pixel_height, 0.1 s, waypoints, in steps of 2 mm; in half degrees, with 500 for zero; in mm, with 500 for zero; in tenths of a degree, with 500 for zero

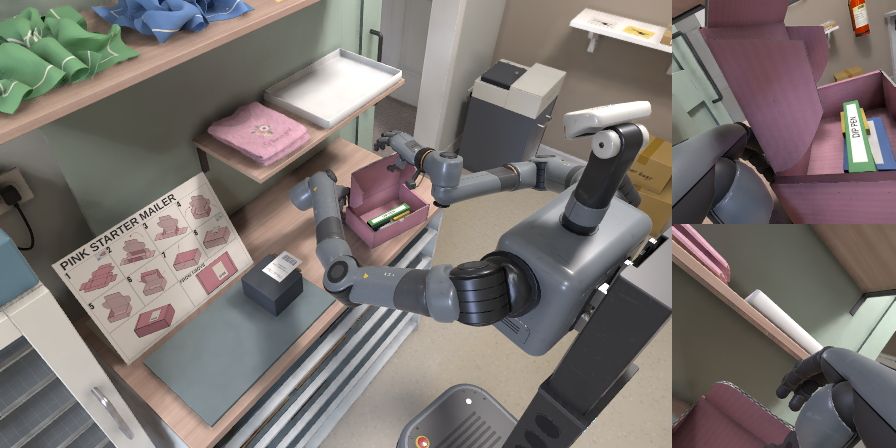R 143 825 1092, -37 78 51, -44 -63 64, 47, tips 17 16 123, 27 81 125, 6 78 124, -16 80 121. L 41 1032 1084, 33 94 5, -41 19 -89, 60, tips 17 -8 123, 27 -85 124, 6 -85 125, -16 -85 121. Base. Camera 1933, 0 71 71, 100 0 0

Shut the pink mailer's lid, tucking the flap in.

R378148569485500489504t500497500i500499500m500501500r500500500 L347212450500499500499t500500500i500500500m500500499r500500500 B499500500
